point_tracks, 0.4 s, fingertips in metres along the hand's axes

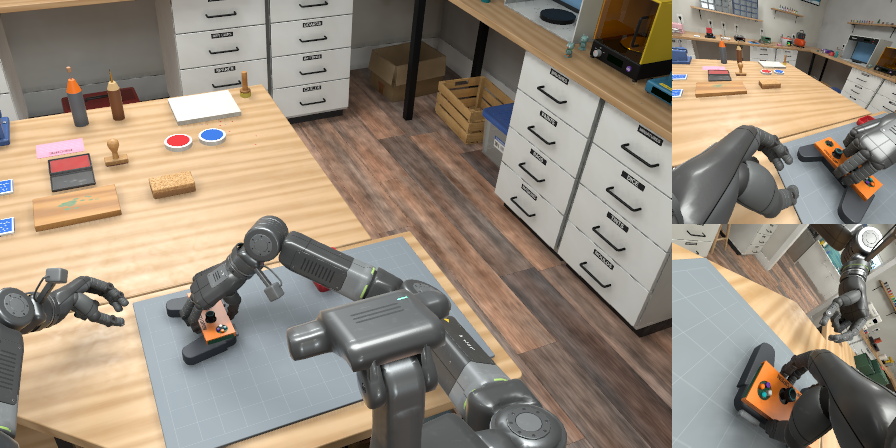R -241 189 1268, -13 67 73, -91 21 -36, 51, tips 14 14 124, 25 80 125, 7 80 125, -10 43 56, -22 42 51. L -403 163 1191, 67 48 57, 22 61 -76, 27, tips 14 -26 124, 24 -67 125, 6 -67 125, -10 -40 66, -21 -39 60. Base. Camera 1841, 3 -79 -61
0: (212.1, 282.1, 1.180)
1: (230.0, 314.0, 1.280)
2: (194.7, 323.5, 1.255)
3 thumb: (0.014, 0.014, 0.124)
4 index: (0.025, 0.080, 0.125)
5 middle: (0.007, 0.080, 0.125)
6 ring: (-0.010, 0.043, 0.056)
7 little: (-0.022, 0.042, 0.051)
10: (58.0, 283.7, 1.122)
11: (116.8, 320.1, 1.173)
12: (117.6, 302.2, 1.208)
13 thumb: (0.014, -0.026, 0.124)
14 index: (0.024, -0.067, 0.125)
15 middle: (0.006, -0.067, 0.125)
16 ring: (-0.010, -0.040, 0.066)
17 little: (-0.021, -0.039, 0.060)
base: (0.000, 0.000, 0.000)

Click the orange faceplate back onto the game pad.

0: (212.5, 284.0, 1.183)
1: (226.6, 316.6, 1.281)
2: (198.8, 324.0, 1.261)
3 thumb: (0.020, 0.066, 0.102)
4 index: (0.022, 0.052, 0.119)
5 middle: (0.006, 0.053, 0.116)
10: (58.1, 283.9, 1.122)
11: (116.9, 320.3, 1.173)
12: (117.7, 302.4, 1.209)
